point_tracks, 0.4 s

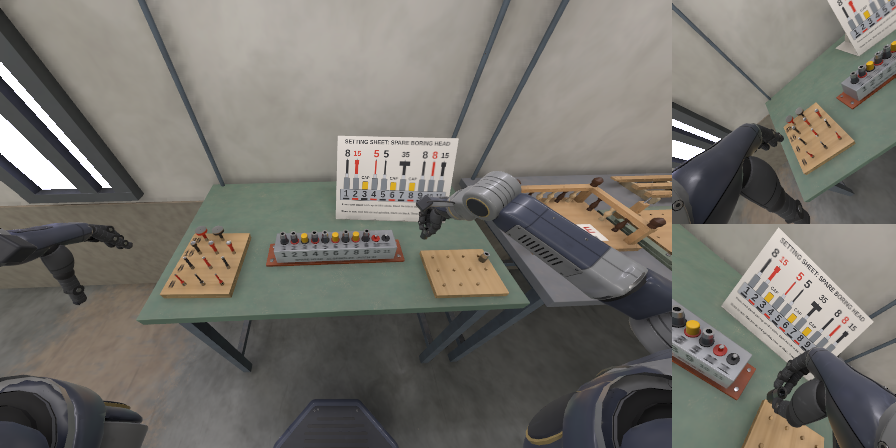R 255 14 627, -1 70 71, -5 -71 70, 10, tips 15 33 124, 24 57 125, 6 58 125, -10 43 56, -22 42 51. L -439 83 422, 0 70 72, 0 72 -70, 96, tips 15 12 123, 21 -106 124, 4 -106 125, -13 -107 122, -28 -104 102. Base. Head 0 46. Camera 616, 0 -70 -72
0: (440.6, 194.0, 0.542)
1: (427.7, 231.9, 0.617)
2: (424.2, 224.1, 0.638)
3: (0.015, 0.033, 0.124)
4: (0.024, 0.057, 0.125)
5: (0.006, 0.058, 0.125)
6: (-0.010, 0.043, 0.056)
7: (-0.022, 0.042, 0.051)
10: (42.8, 222.7, 0.336)
11: (77.7, 296.3, 0.382)
12: (122.5, 243.3, 0.463)
13: (0.015, 0.012, 0.123)
14: (0.021, -0.106, 0.124)
15: (0.004, -0.106, 0.125)
16: (-0.013, -0.107, 0.122)
17: (-0.028, -0.104, 0.102)
base: (0.000, 0.000, 0.000)
head: (-0.003, 0.798)

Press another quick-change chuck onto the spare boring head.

0: (401.6, 187.7, 0.560)
1: (393.3, 224.0, 0.639)
2: (391.7, 219.0, 0.653)
3: (0.015, 0.041, 0.122)
4: (0.023, 0.053, 0.123)
5: (0.006, 0.055, 0.123)
6: (-0.010, 0.044, 0.056)
10: (42.7, 222.8, 0.336)
11: (77.6, 296.4, 0.382)
12: (122.4, 243.4, 0.463)
head: (-0.004, 0.799)
